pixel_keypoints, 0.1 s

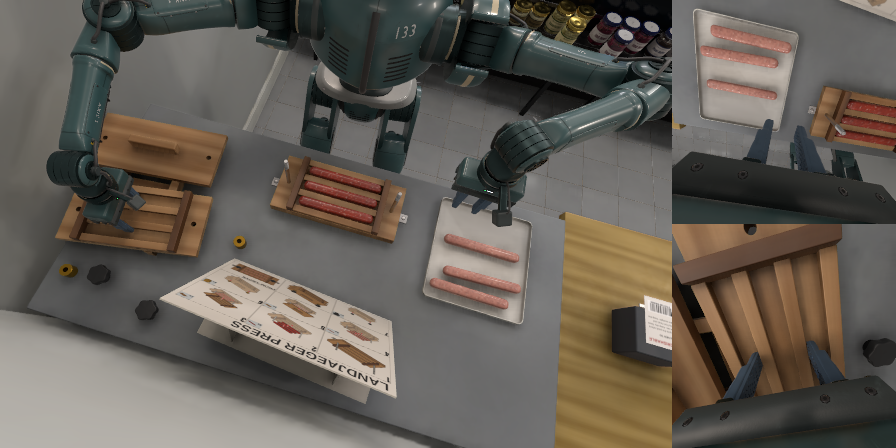R -476 -23 813, -5 36 93, -12 92 -36, 62. L 266 -40 708, -5 36 93, -95 -31 7, 30. Base. Camera 835, 6 -36 -93

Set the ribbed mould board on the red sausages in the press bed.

R264445481300460482289502486 L656427500
